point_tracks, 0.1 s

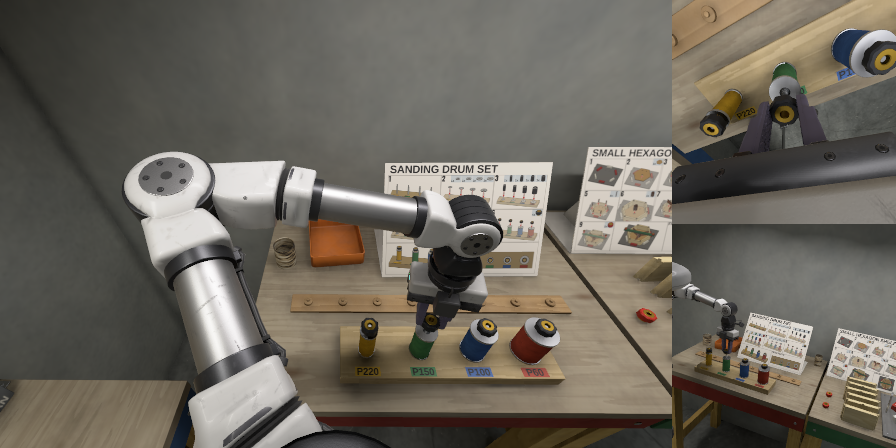R 172 172 530, -1 76 65, 98 14 -14, 29. Base. Head 0 41. Camera 633, 0 -75 -66
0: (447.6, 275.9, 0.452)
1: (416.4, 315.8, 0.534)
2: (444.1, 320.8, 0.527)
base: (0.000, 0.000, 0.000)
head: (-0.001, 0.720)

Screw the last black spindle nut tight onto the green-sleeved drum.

0: (447.5, 276.7, 0.455)
1: (424.6, 317.7, 0.535)
2: (435.9, 319.7, 0.532)
head: (-0.002, 0.720)
